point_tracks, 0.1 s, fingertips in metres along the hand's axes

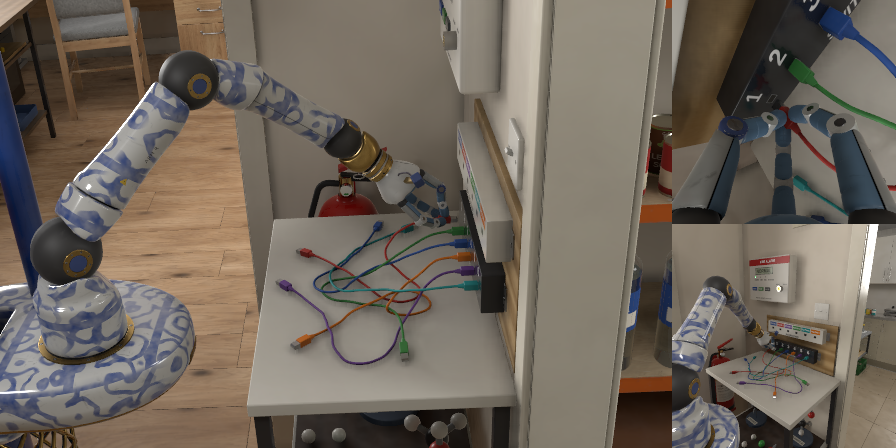R 203 -19 1702, 77 56 32, -64 70 32, 6, tips 0 -6 145, 13 7 146, -12 6 146. Base. Camera 1763, -6 -88 -48
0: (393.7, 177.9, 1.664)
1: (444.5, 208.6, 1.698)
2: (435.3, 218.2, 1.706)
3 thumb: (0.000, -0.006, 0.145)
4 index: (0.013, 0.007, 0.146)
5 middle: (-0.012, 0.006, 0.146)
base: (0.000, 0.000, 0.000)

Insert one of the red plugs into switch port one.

0: (397.5, 177.8, 1.665)
1: (447.1, 209.4, 1.700)
2: (440.2, 216.7, 1.706)
3 thumb: (0.001, -0.006, 0.145)
4 index: (-0.001, 0.004, 0.139)
5 middle: (0.002, 0.004, 0.139)
